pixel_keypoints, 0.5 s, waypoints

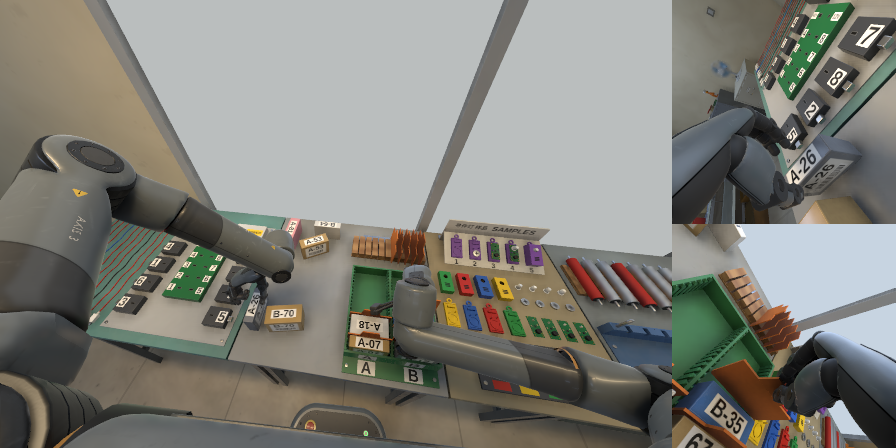R 227 189 616, 43 63 64, 12 -75 65, 0, tips 17 40 123, 24 53 125, 6 53 124, -13 42 57. L -253 222 667, -4 92 39, 100 7 -7, 50, tips 17 -13 124, 27 -80 125, 6 -80 125, -13 -40 66. Base. Camera 744, 0 -69 -73

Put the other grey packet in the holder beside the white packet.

R569579504579613508579603507t506535481i498479490m500484490r500500500 L414566541428615538409613537t500494500i500505500m500505500r500500500 B500500500
